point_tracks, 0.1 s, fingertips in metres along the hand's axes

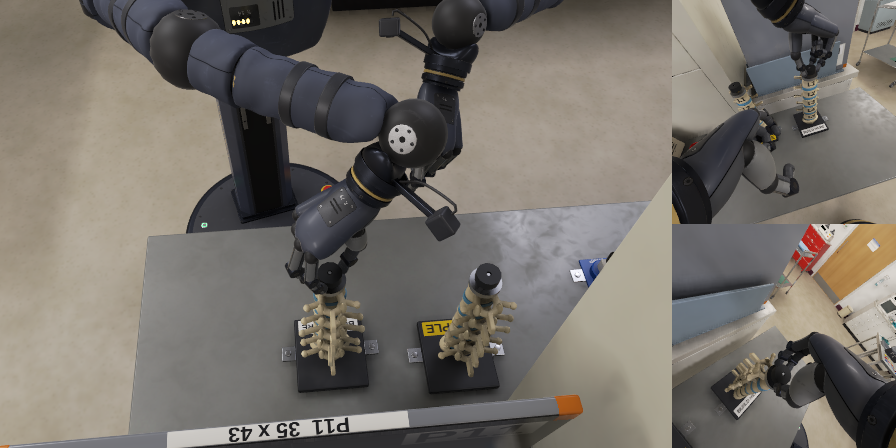R -7 63 777, -1 57 82, -90 35 -25, 21, tips 11 28 124, 26 63 125, 5 65 125, -10 43 56, -22 41 51. L 88 -80 904, -42 57 71, -16 -81 56, 31, tips 16 -15 108, 16 -79 108, 6 -44 74, -10 -40 66, -21 -39 59. Base. Camera 926, 1 -57 -82
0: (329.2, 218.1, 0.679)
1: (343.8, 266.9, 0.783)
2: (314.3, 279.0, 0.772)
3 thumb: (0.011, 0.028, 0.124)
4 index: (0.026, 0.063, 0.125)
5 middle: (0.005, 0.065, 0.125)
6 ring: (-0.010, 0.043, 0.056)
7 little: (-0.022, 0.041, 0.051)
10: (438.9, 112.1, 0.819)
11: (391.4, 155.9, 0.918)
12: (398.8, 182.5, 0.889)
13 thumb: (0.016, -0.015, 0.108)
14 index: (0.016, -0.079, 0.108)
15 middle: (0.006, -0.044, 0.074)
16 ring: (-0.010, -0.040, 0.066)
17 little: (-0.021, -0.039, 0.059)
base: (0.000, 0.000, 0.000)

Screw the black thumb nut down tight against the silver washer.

0: (327.5, 218.2, 0.678)
1: (343.7, 266.3, 0.782)
2: (312.4, 279.3, 0.772)
3 thumb: (0.011, 0.026, 0.124)
4 index: (0.026, 0.065, 0.125)
5 middle: (0.004, 0.067, 0.125)
6 ring: (-0.011, 0.042, 0.056)
7 little: (-0.021, 0.041, 0.052)
10: (438.4, 112.4, 0.819)
11: (390.9, 156.1, 0.918)
12: (398.3, 182.7, 0.889)
14 index: (0.015, -0.079, 0.108)
17 little: (-0.022, -0.039, 0.058)
